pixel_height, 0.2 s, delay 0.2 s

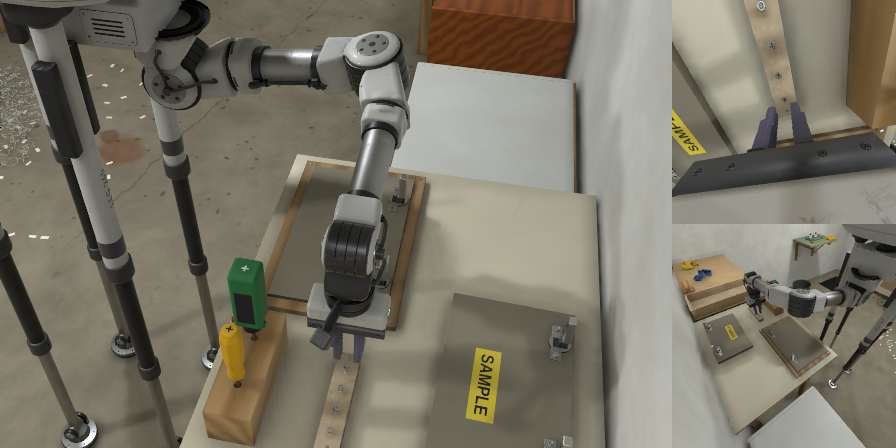R 18 936 683, 0 100 1, -98 0 21, 19. Base. Camera 999, 0 70 71, 100 0 0

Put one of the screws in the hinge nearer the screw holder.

R346355058500500500500 B500500500
